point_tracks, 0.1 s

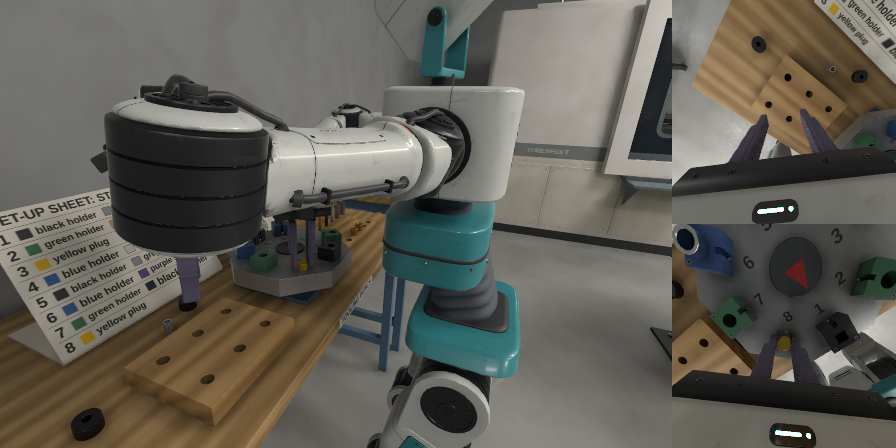R -82 92 814, -2 94 34, 93 -11 34, 26. L -229 92 539, -2 94 35, -36 -33 87, 60. Base. Camera 472, 2 -94 -35
0: (300.0, 213.7, 0.773)
1: (291.4, 262.6, 0.806)
2: (310.2, 259.8, 0.822)
10: (180.1, 209.4, 0.497)
11: (191.0, 269.8, 0.574)
12: (190.3, 294.2, 0.504)
base: (0.000, 0.000, 0.000)

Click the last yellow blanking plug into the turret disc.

0: (299.7, 213.0, 0.774)
1: (288.3, 262.3, 0.805)
2: (312.6, 258.7, 0.825)
10: (180.1, 209.3, 0.498)
11: (191.1, 269.8, 0.574)
12: (190.4, 294.1, 0.505)
